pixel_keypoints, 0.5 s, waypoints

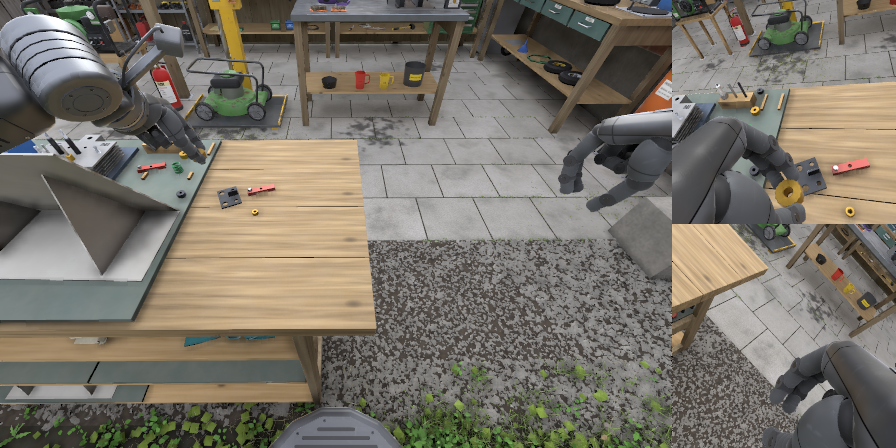R 334 -42 368, 0 67 74, -26 -72 65, 20, tips 15 30 124, 24 64 125, 7 64 125, -10 40 66, -21 39 59. L -250 -129 494, 30 50 81, 50 64 -58, 19, tips 15 -30 125, 24 -62 125, 6 -65 125, -10 -43 56, -22 -42 51. Base. Head 0 45. Camera 491, 0 -66 -75

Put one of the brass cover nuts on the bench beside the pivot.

R827319500762469496734436504t500500500i500500500m500500500r500500500l500500499 L344422736386480705383471682t501489497i499508497m500503499r500500500l500500500
